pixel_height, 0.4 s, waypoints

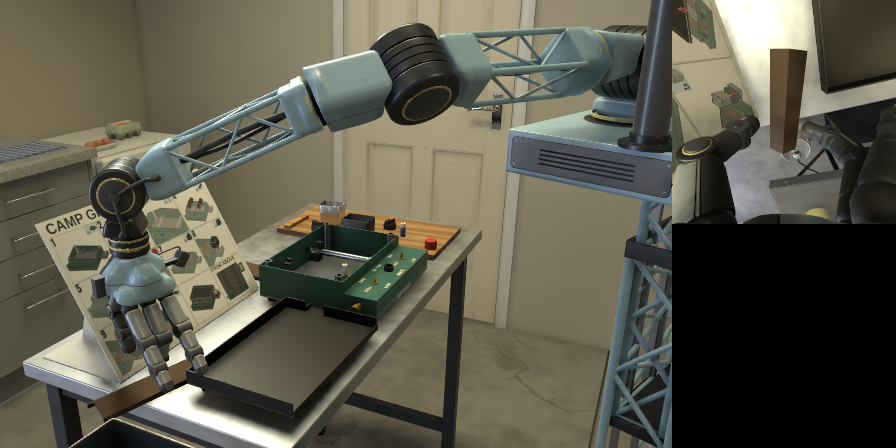R -318 536 912, 0 100 0, 72 0 -70, 55, tips 0 -45 175, 30 122 159, 0 33 169, -30 121 160. Base. Camera 611, 0 33 94, 100 1 0

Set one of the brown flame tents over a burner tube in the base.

R144364050500500500504t500501495i500502498m500508502r500502497 B500500500
